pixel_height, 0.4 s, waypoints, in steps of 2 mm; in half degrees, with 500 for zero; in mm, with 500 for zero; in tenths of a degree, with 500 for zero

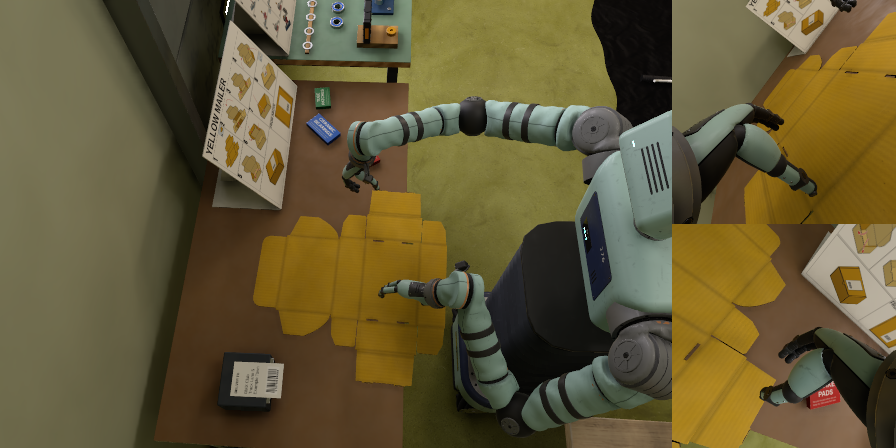R 24 1279 704, 48 86 -16, -83 51 24, 48, tips 13 8 105, 18 67 105, 4 69 105. L 108 1291 412, -13 99 2, 96 14 -24, 81, tips 13 10 103, 18 -89 104, 4 -89 105. Base. Camera 2183, -4 90 43, 100 4 0

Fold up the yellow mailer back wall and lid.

R357188453488526489497t500503500i500501500m500499500 L412265436504496515500t500500500i500500500m500500500 B500500500
